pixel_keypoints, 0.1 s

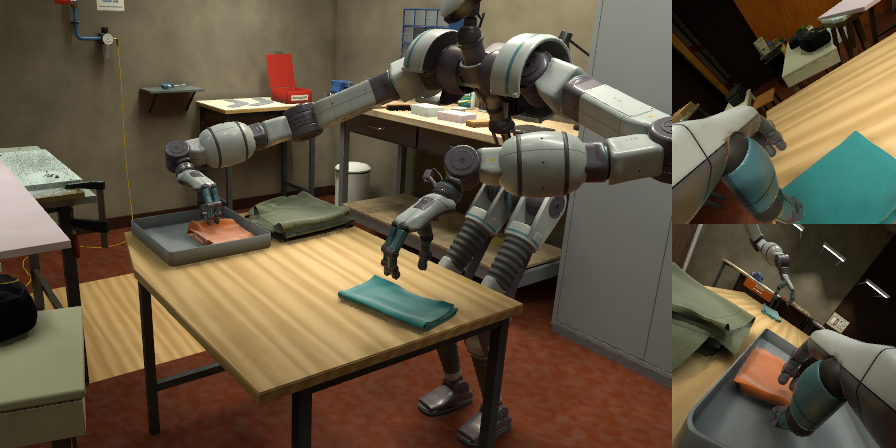R -390 -15 1996, 19 98 -1, 53 -11 -84, 35, tips 21 30 153, 30 85 154, 6 86 154. L 159 92 1439, -10 96 25, 77 -8 63, 80, tips 21 -8 153, 30 -108 155, 5 -108 155. Base. Camera 1372, 3 -95 -31

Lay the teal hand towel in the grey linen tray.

R367434500369491504377489500t500499500i500502500m500501500 L577483500586556502553564499t500500500i500500500m500500500 B500500500
